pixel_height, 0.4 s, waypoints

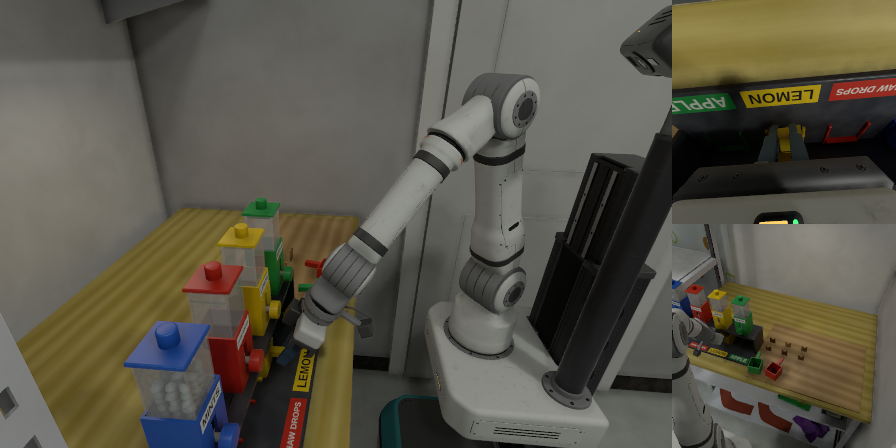R -84 503 480, -50 87 3, -7 0 -100, 13. Base. Camera 549, 1 43 90, 100 -2 0

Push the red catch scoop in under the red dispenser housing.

R284354044500500499515 B500500500
